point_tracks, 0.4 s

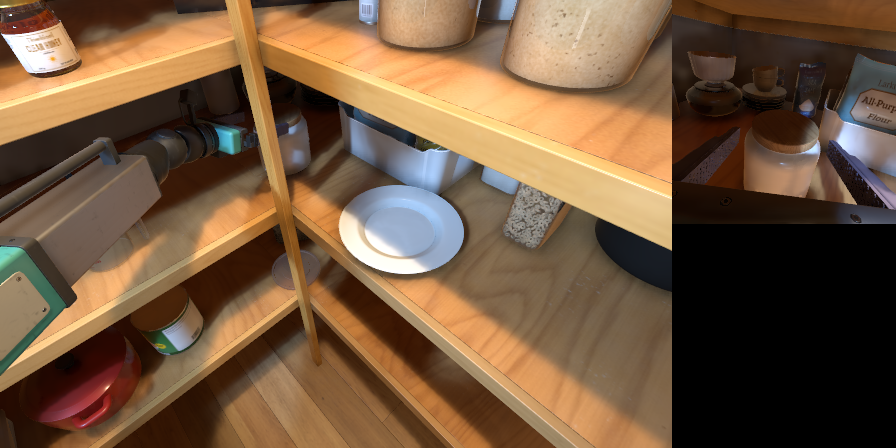R -184 -249 844, 49 -41 76, 87 32 -39, 128. Camera 565, -6 -71 -71
0: (224.0, 132.0, 0.753)
1: (237.5, 115.8, 0.873)
2: (284.4, 128.1, 0.816)

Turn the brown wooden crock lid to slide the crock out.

0: (240.4, 124.6, 0.783)
1: (250.1, 110.0, 0.904)
2: (296.9, 120.8, 0.849)
